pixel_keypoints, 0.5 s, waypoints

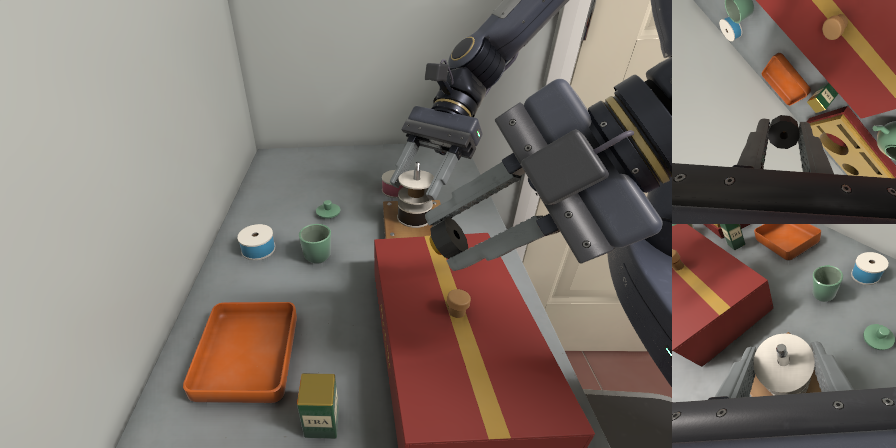R 123 -61 640, -46 88 -9, -76 -34 56, 55. L 96 9 329, -68 46 57, 38 89 -27, 30. Base. Camera 415, -6 -81 -58

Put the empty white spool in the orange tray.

R605277398587394397546375402 L775391499623532511612500487 B500500500
